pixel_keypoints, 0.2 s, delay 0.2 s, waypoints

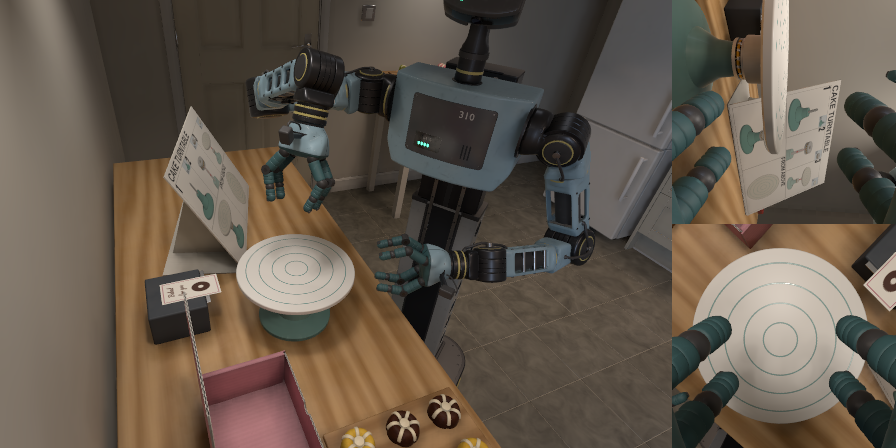R -75 -46 760, -21 95 25, -92 -28 27, 56, tips 19 -36 130, 19 36 131, -19 36 131, -19 -36 131. L 98 87 865, -100 2 -3, 1 -82 -57, 66, tips 19 41 131, 19 -41 131, -19 -41 131, -19 41 131. Base. Camera 696, 8 -82 -56

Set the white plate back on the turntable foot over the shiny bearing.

R470362501478469500437451502t500500500i500500500m500500500r500500500 L614544482555523484554575489t500501500i500501500m500501500r500500500 B501500500
